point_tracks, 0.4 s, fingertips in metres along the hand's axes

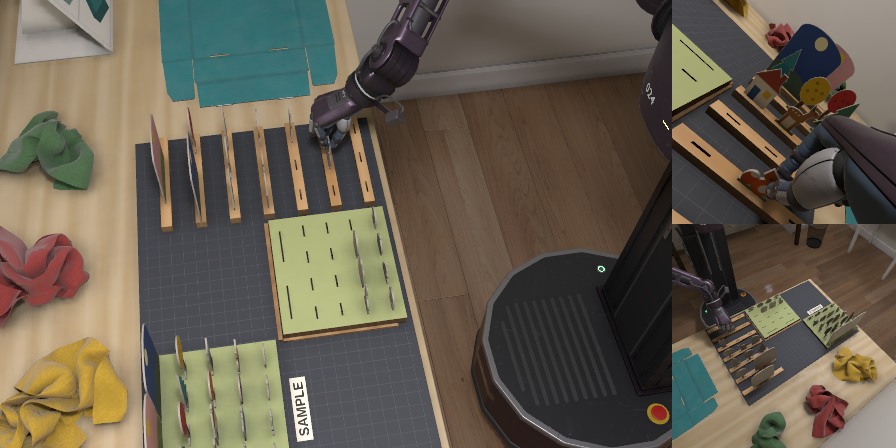R -14 -140 1470, -7 56 82, -99 9 -15, 0, tips 12 32 105, 14 44 106, 6 37 62, -9 34 55, -18 33 50. Base. Camera 1206, 0 -56 -83
0: (331.9, 95.2, 1.371)
1: (332.8, 142.1, 1.471)
2: (321.5, 142.9, 1.468)
3 thumb: (0.012, 0.032, 0.105)
4 index: (0.014, 0.044, 0.106)
5 middle: (0.006, 0.037, 0.062)
6 ring: (-0.009, 0.034, 0.055)
7 little: (-0.018, 0.033, 0.050)
base: (0.000, 0.000, 0.000)

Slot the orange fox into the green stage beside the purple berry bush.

0: (332.0, 86.7, 1.352)
1: (332.8, 134.7, 1.453)
2: (321.2, 135.5, 1.450)
3 thumb: (0.014, 0.037, 0.103)
4 index: (0.014, 0.042, 0.104)
5 middle: (0.006, 0.037, 0.058)
6 ring: (-0.009, 0.034, 0.052)
7 little: (-0.017, 0.033, 0.047)
